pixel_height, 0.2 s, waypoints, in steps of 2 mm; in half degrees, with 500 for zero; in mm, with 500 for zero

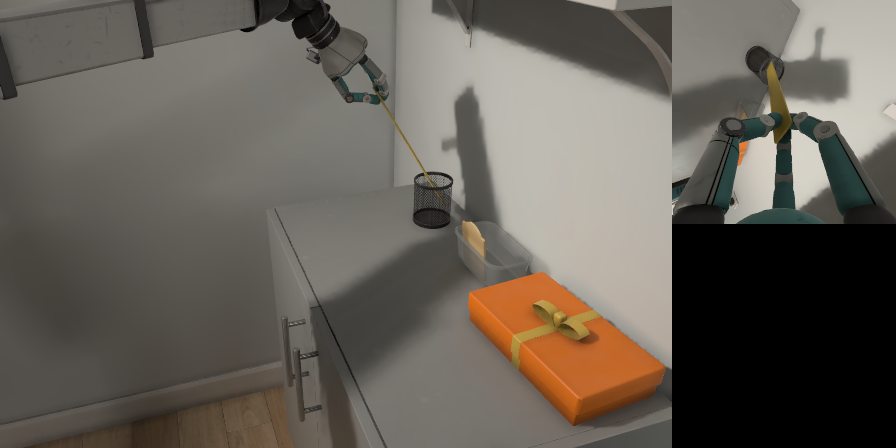R 72 335 1109, 62 76 19, 75 -65 15, 0, tips 0 -10 145, 5 3 146, -5 3 145. Camera 1430, -2 48 88, 100 3 0

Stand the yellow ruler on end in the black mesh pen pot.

R379095546500500500517t500517490i476486480m523487481
